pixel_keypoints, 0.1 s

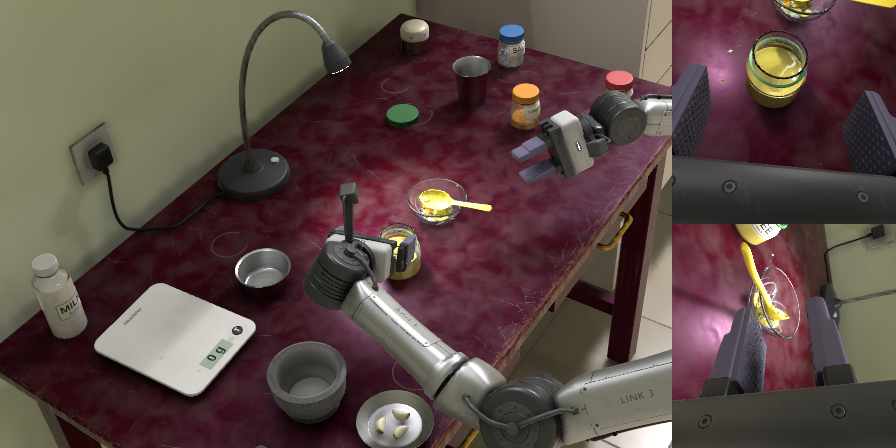R 318 -99 1648, -89 45 0, -41 -81 -42, 32. L 64 29 1528, 38 -25 89, 92 17 -34, 94. Base. Camera 1168, -10 -74 -66

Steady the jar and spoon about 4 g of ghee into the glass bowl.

done
